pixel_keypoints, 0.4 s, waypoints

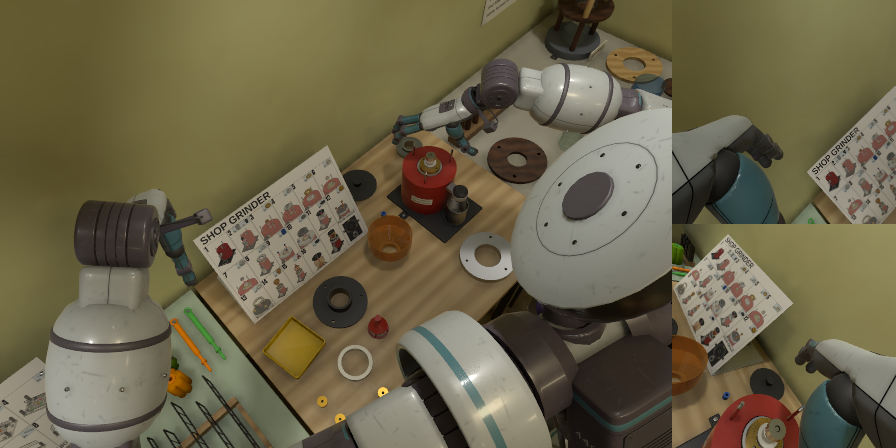R 258 -199 1254, 5 53 84, -96 -20 18, 119, tips 21 -42 132, 30 158 133, 6 158 134. L -281 36 833, 9 53 84, 45 73 -51, 119, tips 21 14 152, 30 -130 154, 6 -130 154. Base. Camera 1208, -9 -53 -85

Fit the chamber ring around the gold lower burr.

R615356472635405480581406468t500505507i500493505m500494505 L312472500352575500330486500 B500500500
